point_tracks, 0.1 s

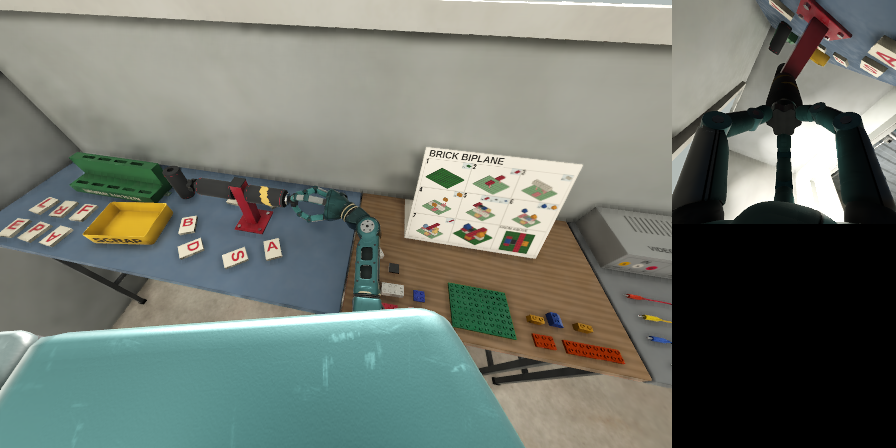R -120 -73 699, -98 -16 12, -20 79 -58, 31, tips 0 -24 151, 21 12 151, -20 12 150. Base. Head 86 52. Camera 653, 0 -62 -79
0: (334.2, 205.2, 0.685)
1: (298.7, 193.6, 0.714)
2: (293.8, 205.7, 0.684)
3: (0.000, -0.024, 0.151)
4: (0.021, 0.012, 0.151)
5: (-0.020, 0.012, 0.150)
base: (0.000, 0.000, 0.000)
head: (1.501, 0.907)

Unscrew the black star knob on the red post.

0: (334.6, 205.6, 0.686)
1: (299.0, 194.1, 0.715)
2: (294.2, 205.5, 0.685)
3: (0.000, -0.025, 0.151)
4: (0.022, 0.012, 0.151)
5: (-0.021, 0.012, 0.150)
head: (1.499, 0.907)
